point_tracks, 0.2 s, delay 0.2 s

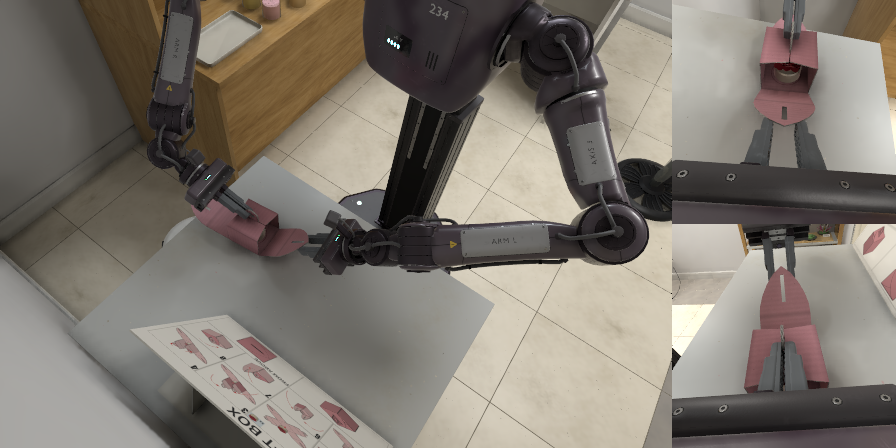R -202 -27 1012, 77 61 16, -48 73 -48, 2. L -59 45 975, -71 1 71, 48 -73 48, 22. Base. Camera 938, 6 -52 -85
0: (200.0, 176.7, 0.992)
1: (247.1, 207.2, 1.017)
2: (241.3, 214.4, 1.007)
10: (347.9, 245.7, 0.890)
11: (312.2, 236.8, 0.985)
12: (302.2, 251.7, 0.965)
base: (0.000, 0.000, 0.000)

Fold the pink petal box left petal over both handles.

0: (200.0, 176.8, 0.992)
1: (246.8, 207.7, 1.017)
2: (241.6, 214.2, 1.007)
10: (319.2, 221.5, 0.874)
11: (285.8, 214.8, 0.969)
12: (275.0, 229.5, 0.949)
